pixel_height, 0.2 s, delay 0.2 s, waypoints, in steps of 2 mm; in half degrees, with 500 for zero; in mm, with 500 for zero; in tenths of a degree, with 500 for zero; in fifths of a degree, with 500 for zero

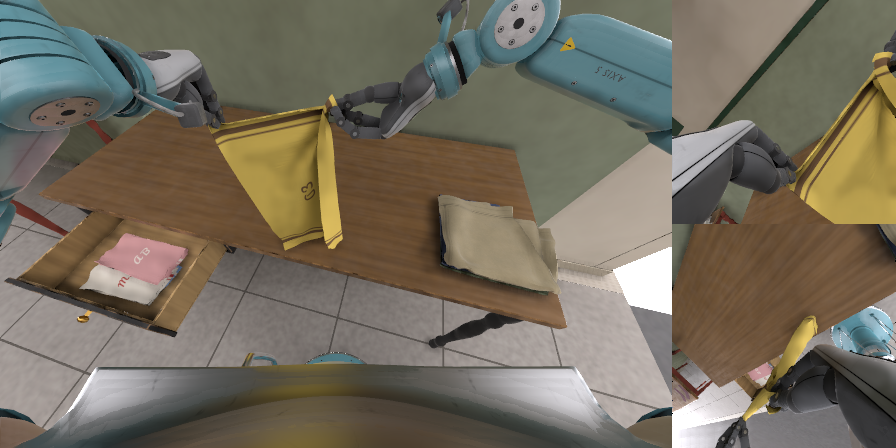R 4 187 355, -100 0 10, 0 100 -2, 0, tips 18 43 125, 23 55 127, 3 44 122. L -198 201 349, 0 92 39, 0 39 -92, 0, tips 15 -44 124, 22 -50 126, 4 -46 125. Base. Head 0 55. Camera 1396, 0 82 57, 100 0 0

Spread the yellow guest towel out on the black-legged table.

R340110595488505502500t504539478i495468483m502495496 L225119588502500500500t506465480i496527485m501512493 B501500500 E500499
